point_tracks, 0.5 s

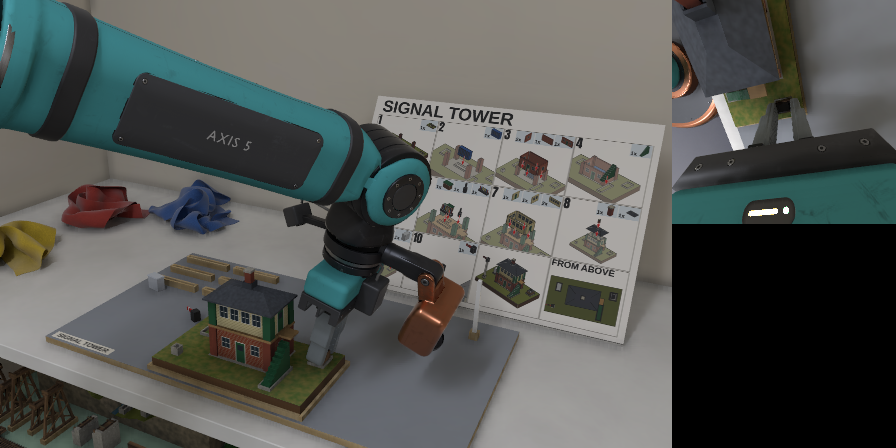R -15 142 750, -25 85 45, 44 -31 84, 19. Camera 450, 2 -93 -36
0: (349.5, 259.7, 0.696)
1: (314.2, 353.9, 0.734)
2: (329.6, 337.9, 0.767)

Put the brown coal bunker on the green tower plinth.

0: (349.7, 260.7, 0.696)
1: (311.2, 358.0, 0.728)
2: (332.5, 335.9, 0.773)
